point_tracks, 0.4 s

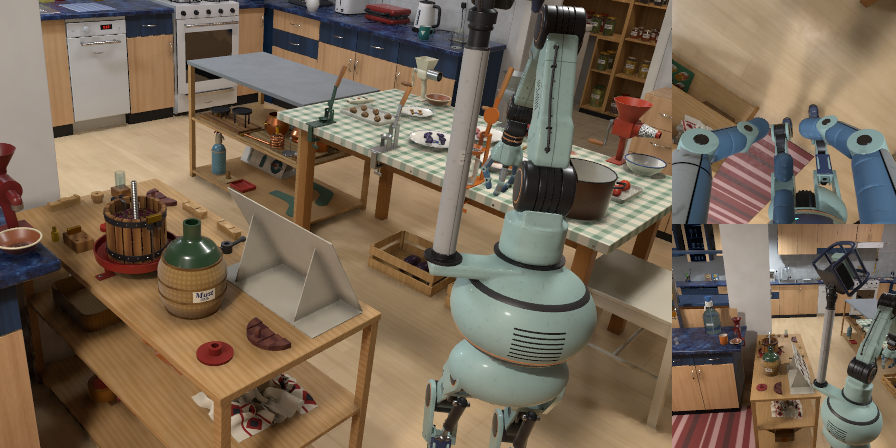R 481 -108 1975, -16 85 49, 75 43 -50, 32, tips 0 -24 147, 20 12 147, -21 12 147. Base. Camera 1021, 8 -89 -44
0: (507.2, 150.6, 1.915)
1: (488.1, 183.5, 1.988)
2: (503.2, 190.5, 1.962)
3: (0.000, -0.024, 0.147)
4: (0.020, 0.012, 0.147)
5: (-0.021, 0.012, 0.147)
base: (0.000, 0.000, 0.000)

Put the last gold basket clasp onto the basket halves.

0: (507.1, 150.6, 1.917)
1: (488.0, 183.5, 1.989)
2: (503.1, 190.5, 1.963)
3: (0.000, -0.024, 0.146)
4: (0.021, 0.012, 0.147)
base: (0.110, -0.005, 0.140)
